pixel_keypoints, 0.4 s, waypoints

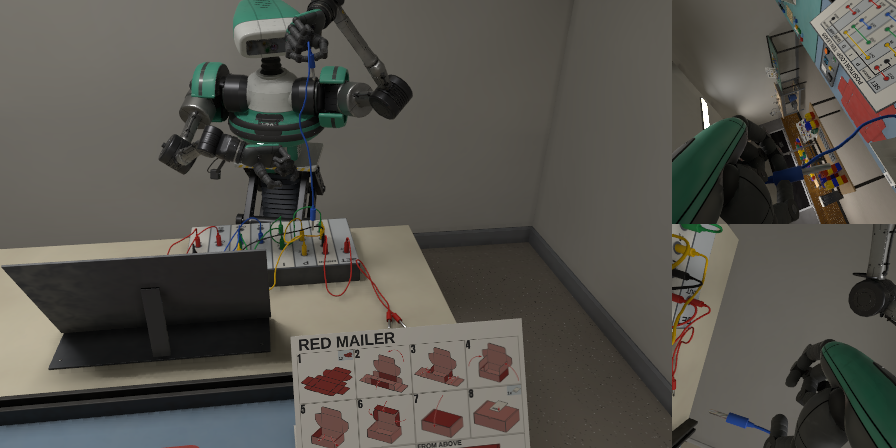R -118 -101 1467, 66 68 -32, 68 -36 64, 18, tips 17 24 106, 17 70 108, 7 44 74, -10 40 66, -22 39 60. L -52 -360 1286, 34 78 -52, 92 -18 34, 2, tips 17 -34 106, 19 -57 107, 6 -45 63, -10 -43 56, -22 -42 51. Base. Camera 924, 0 -88 -48

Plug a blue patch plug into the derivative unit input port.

R455399496460454481478449475t499494500i499506499m500500499r500500499l500500499 L459206500479255499472256501t501492496i501509495m500500500r500500500l500500500 B500500500
